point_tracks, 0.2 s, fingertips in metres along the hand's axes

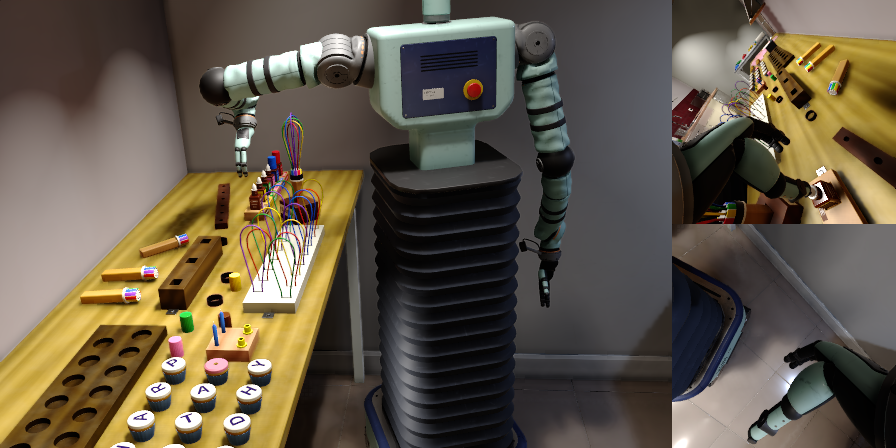R 606 215 2134, -7 92 -39, 20 40 90, 81, tips 13 -10 103, 18 89 104, 3 90 105. L -260 -154 2077, 7 92 38, -4 -37 93, 52, tips 13 -7 105, 20 -72 106, 5 -71 105. Base. Camera 1588, -6 -93 -37
0: (542.9, 258.5, 2.181)
1: (545.5, 291.9, 2.089)
2: (543.4, 302.6, 2.179)
3 thumb: (0.013, -0.010, 0.103)
4 index: (0.018, 0.089, 0.104)
5 middle: (0.003, 0.090, 0.105)
10: (237.9, 127.0, 2.032)
11: (243.8, 164.6, 2.111)
12: (241.8, 172.4, 2.043)
13 thumb: (0.013, -0.007, 0.105)
14 index: (0.020, -0.072, 0.106)
15 middle: (0.005, -0.071, 0.105)
base: (0.000, 0.000, 0.000)

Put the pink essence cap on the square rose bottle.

0: (543.2, 258.6, 2.181)
1: (545.8, 292.0, 2.089)
2: (543.7, 302.7, 2.179)
10: (238.4, 126.7, 2.032)
11: (244.2, 164.3, 2.110)
12: (242.3, 172.1, 2.043)
15 middle: (0.005, -0.071, 0.106)
base: (-0.048, 0.003, 0.062)
